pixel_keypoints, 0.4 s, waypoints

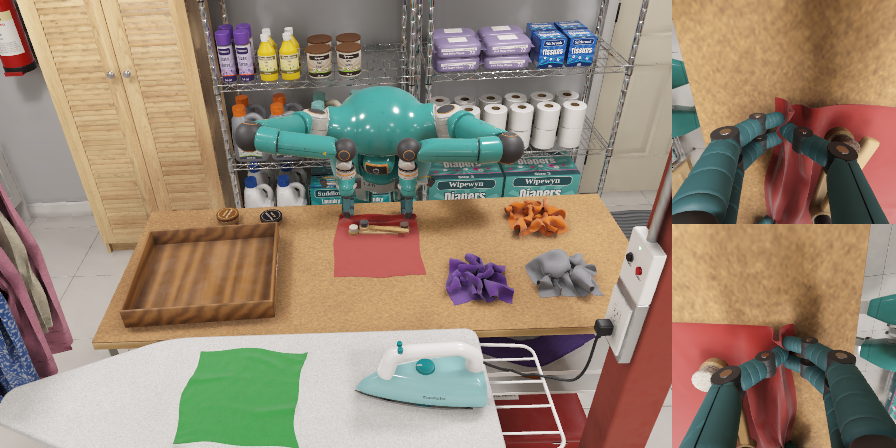R 38 -32 1911, 5 81 58, 6 -58 81, 0, tips 0 -4 142, 12 7 145, -12 6 144. L 229 -30 1890, 6 81 58, -2 58 -81, 0, tips 0 5 142, 12 -8 145, -12 -7 145. Base. Camera 1102, -5 -81 -58

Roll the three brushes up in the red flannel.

R508435494510484496511479496t500515492i500486494m500487494 L570435495570485496570479496t500486493i500514494m500513495 B500500500
